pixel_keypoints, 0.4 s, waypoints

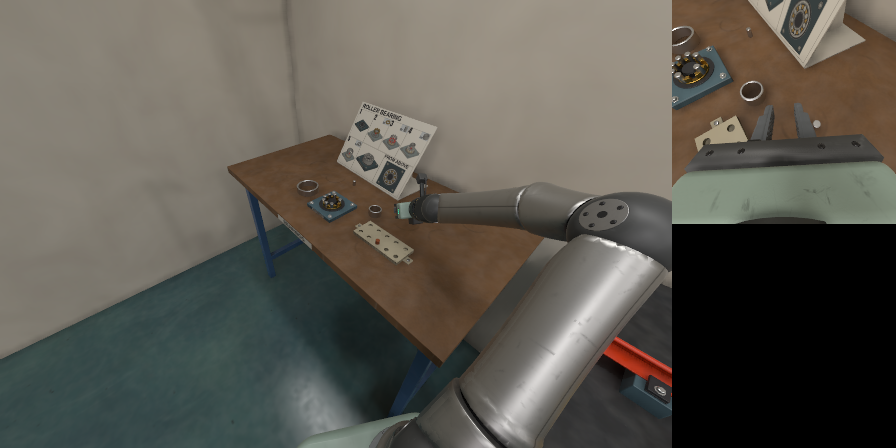R 225 -50 867, -15 -5 99, 98 -13 14, 28. Base. Head -10 40. Camera 592, 0 -77 -64

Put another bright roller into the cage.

R596489475574487484588487477 B500500500
